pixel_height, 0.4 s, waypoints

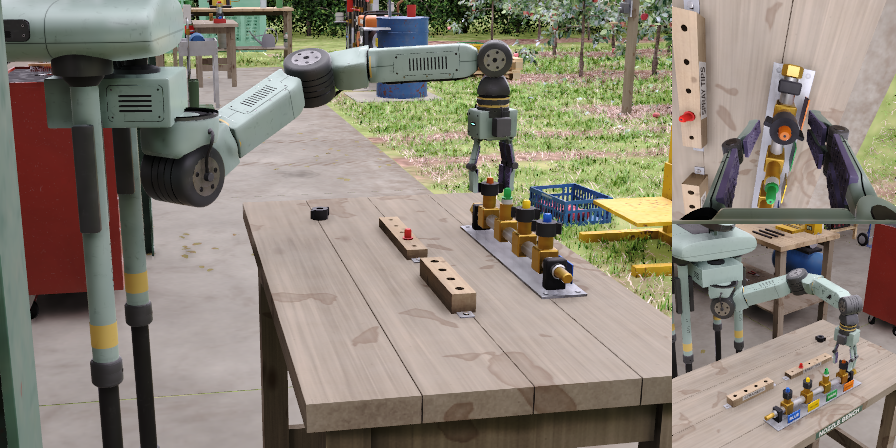R 306 404 1850, 0 100 1, 94 0 35, 60. Base. Camera 518, 0 26 97, 100 1 0

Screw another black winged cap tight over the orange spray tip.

R489181114500433499484 B500500500
